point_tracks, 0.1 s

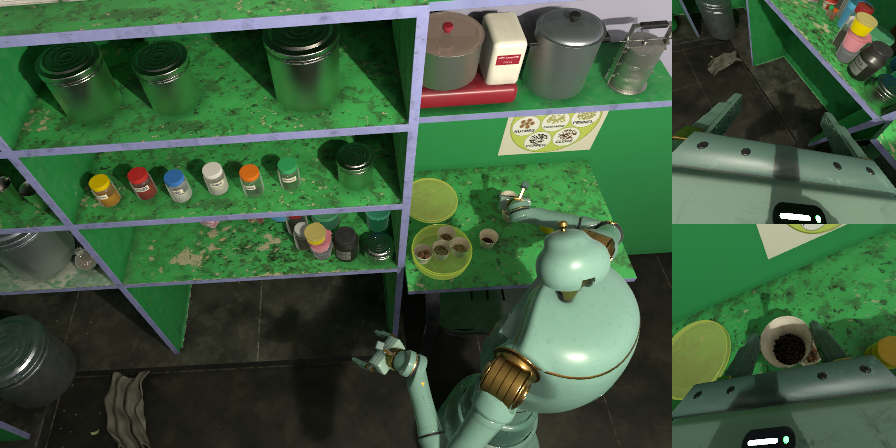R 685 -107 2043, 14 -31 94, 99 10 -12, 70. L 104 404 1700, -60 -8 80, 64 -65 41, 110. Base. Camera 1800, -6 -57 -82
0: (514.1, 204.1, 1.930)
1: (497.0, 194.7, 2.048)
2: (520.3, 196.9, 2.037)
10: (391.5, 356.3, 1.604)
11: (378.5, 331.4, 1.727)
12: (354.2, 361.0, 1.673)
base: (0.000, 0.000, 0.000)

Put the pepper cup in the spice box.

0: (504.8, 211.8, 1.914)
1: (488.5, 202.0, 2.031)
2: (510.5, 204.0, 2.022)
10: (391.4, 356.2, 1.604)
11: (378.4, 331.3, 1.726)
12: (354.1, 360.9, 1.673)
